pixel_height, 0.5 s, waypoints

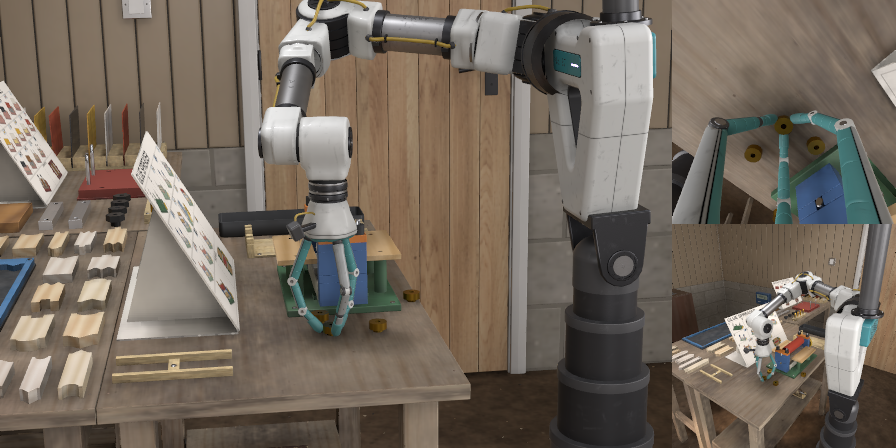R -22 573 1666, 0 100 0, -38 0 92, 23, tips 0 -18 198, 15 8 199, -16 9 199. Base. Camera 588, -1 24 97, 100 2 0

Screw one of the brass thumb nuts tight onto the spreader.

R329277091500437499485t500509497i488494496m512493496 B500500500
